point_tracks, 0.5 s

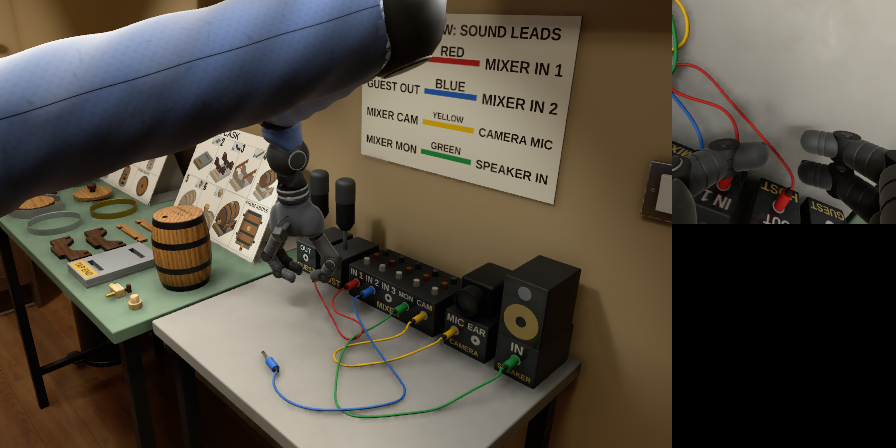R -62 109 1125, 9 88 46, -90 -12 41, 26, tips 0 -25 158, 15 24 160, -15 24 160. Camera 595, 0 -93 -37
0: (296.8, 224.7, 1.070)
1: (314.3, 278.9, 1.116)
2: (294.2, 275.2, 1.135)
3: (0.000, -0.025, 0.158)
4: (0.015, 0.024, 0.160)
5: (-0.015, 0.024, 0.160)

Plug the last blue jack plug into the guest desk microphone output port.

0: (280.1, 247.2, 0.974)
1: (301.1, 302.8, 1.027)
2: (276.2, 306.1, 1.024)
3: (0.000, -0.026, 0.159)
